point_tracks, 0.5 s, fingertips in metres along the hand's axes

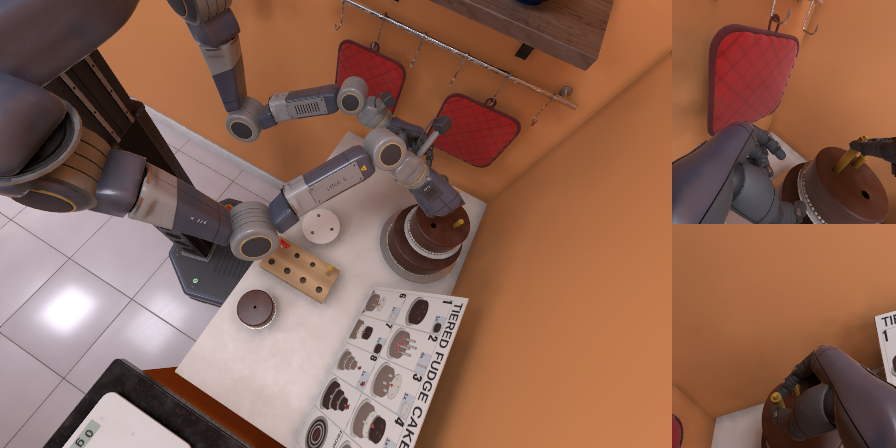R 273 -67 703, 55 -5 83, 51 81 -29, 2, tips 16 34 124, 16 57 125, 7 46 62, -10 43 56, -22 42 51. L 207 -147 779, 30 92 25, -90 36 -26, 35, tips 15 -12 125, 15 -82 125, 6 -43 74, -10 -40 66, -21 -39 59. Base. Camera 851, 10 -39 -92
0: (439.1, 191.9, 0.604)
1: (450.2, 190.3, 0.707)
2: (456.2, 197.7, 0.700)
3 thumb: (0.016, 0.034, 0.124)
4 index: (0.016, 0.057, 0.125)
5 middle: (0.007, 0.046, 0.062)
6 ring: (-0.010, 0.043, 0.056)
7 little: (-0.022, 0.042, 0.051)
10: (404.9, 118.0, 0.749)
11: (407.2, 168.7, 0.772)
12: (425.1, 161.9, 0.786)
13 thumb: (0.015, -0.012, 0.125)
14 index: (0.015, -0.082, 0.125)
15 middle: (0.006, -0.043, 0.074)
16 ring: (-0.010, -0.040, 0.066)
17 little: (-0.021, -0.039, 0.059)
base: (0.000, 0.000, 0.000)

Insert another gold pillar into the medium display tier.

0: (430.8, 201.0, 0.640)
1: (442.7, 198.5, 0.743)
2: (447.8, 205.0, 0.737)
3 thumb: (0.018, 0.043, 0.121)
4 index: (0.017, 0.049, 0.122)
5 middle: (0.007, 0.045, 0.063)
6 ring: (-0.010, 0.044, 0.055)
10: (404.9, 117.9, 0.749)
11: (407.2, 168.7, 0.772)
12: (425.1, 161.9, 0.786)
14 index: (0.015, -0.081, 0.125)
15 middle: (0.006, -0.043, 0.075)
